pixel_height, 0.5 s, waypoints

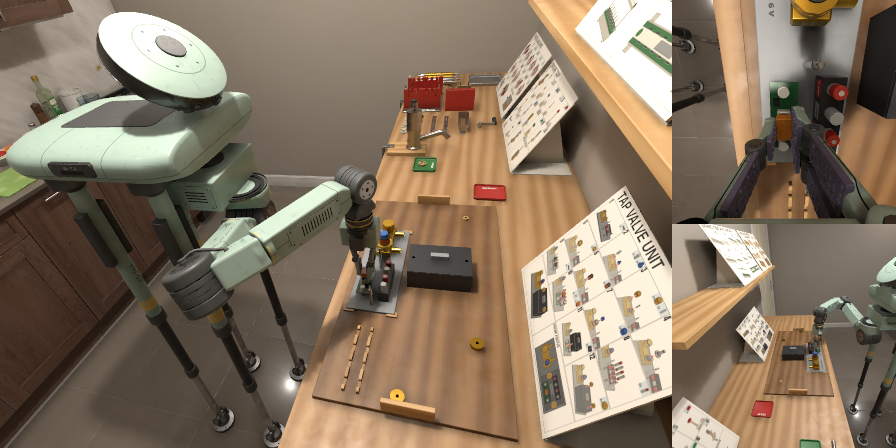R -9 653 671, 1 100 0, 96 0 -27, 15. Base. Camera 727, -7 60 80, 99 12 0

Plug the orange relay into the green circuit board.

R364269069500500500494 B500500500
